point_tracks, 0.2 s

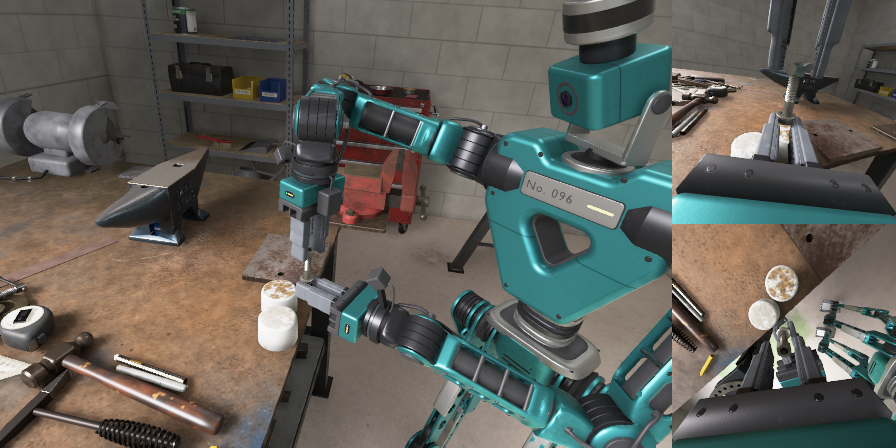R -45 39 653, -10 88 46, 66 -29 70, 31. L -49 109 687, -85 -32 42, 52 -34 78, 17. Camera 518, 6 -88 -46
0: (312.8, 178.2, 0.598)
1: (296.5, 251.7, 0.636)
2: (318.2, 241.6, 0.671)
10: (367.9, 314.6, 0.637)
11: (312.4, 281.1, 0.702)
12: (300.2, 291.1, 0.673)

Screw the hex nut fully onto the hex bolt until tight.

0: (312.8, 179.0, 0.598)
1: (299.7, 253.0, 0.635)
2: (316.0, 241.8, 0.671)
10: (367.9, 314.5, 0.637)
11: (309.8, 283.1, 0.695)
12: (303.2, 288.5, 0.680)
